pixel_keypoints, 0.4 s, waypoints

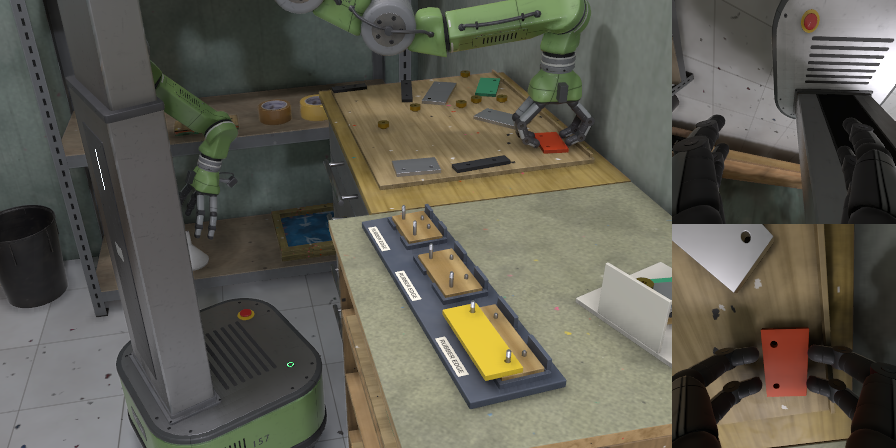R 412 -156 1389, 5 86 51, 100 -5 -1, 47, tips 18 -32 131, 18 31 131, -18 31 131, -18 -32 131. L -370 -6 1861, -31 91 27, 53 40 -74, 126, tips 18 74 147, 18 -74 147, -18 -74 147, -18 74 147. Base. Camera 1465, -5 -86 -50

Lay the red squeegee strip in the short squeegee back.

R712290499687381499725377499i500500500m500500500r500500500 L369431500 B500500500
